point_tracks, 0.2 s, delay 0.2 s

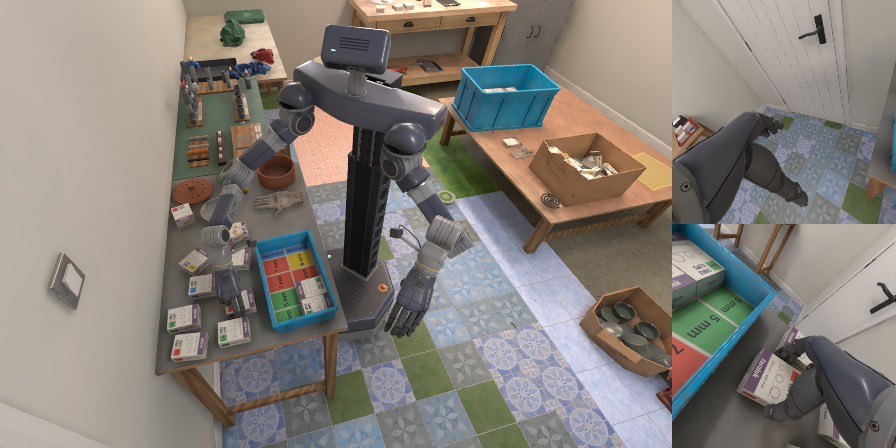R -325 254 1150, -2 67 74, 32 71 -63, 79, tips 15 0 124, 24 94 125, 7 95 125, -10 40 66, -22 39 59. L 155 221 888, -20 65 73, 39 -63 67, 96, tips 15 12 123, 21 -106 124, 4 -106 125, -13 -107 122, -28 -104 102. Base. Camera 1070, 1 -67 -74
0: (230.1, 279.5, 1.060)
1: (235.6, 286.9, 1.181)
2: (239.7, 312.1, 1.119)
3: (0.015, 0.000, 0.124)
4: (0.024, 0.094, 0.125)
5: (0.007, 0.095, 0.125)
6: (-0.010, 0.040, 0.066)
7: (-0.022, 0.039, 0.059)
10: (412.1, 284.6, 0.800)
11: (401.3, 291.8, 0.927)
12: (388.9, 327.8, 0.849)
13: (0.015, 0.012, 0.123)
14: (0.021, -0.106, 0.124)
15: (0.004, -0.106, 0.125)
16: (-0.013, -0.107, 0.122)
17: (-0.028, -0.104, 0.102)
base: (0.000, 0.000, 0.000)

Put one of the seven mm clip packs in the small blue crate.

0: (230.6, 280.8, 1.067)
1: (236.4, 290.9, 1.180)
2: (239.5, 309.9, 1.133)
3: (0.015, 0.009, 0.124)
4: (0.024, 0.087, 0.125)
5: (0.007, 0.088, 0.125)
10: (412.0, 284.6, 0.800)
11: (401.3, 291.8, 0.927)
12: (388.8, 327.8, 0.849)
